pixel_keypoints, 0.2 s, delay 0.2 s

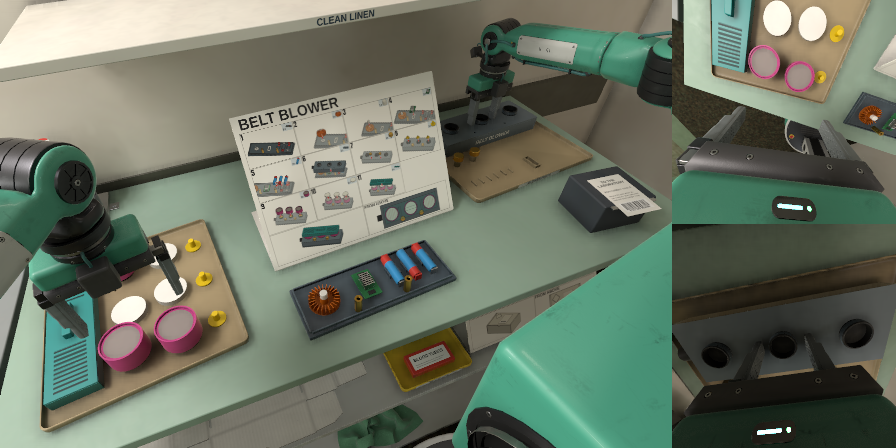R 399 -292 1066, 4 72 70, 90 -32 28, 60. L -270 106 510, 4 71 70, 85 -39 35, 110. Base. Camera 610, -4 -71 -70

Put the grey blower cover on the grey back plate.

R654275499637343505650336495 L249526500 B500500500
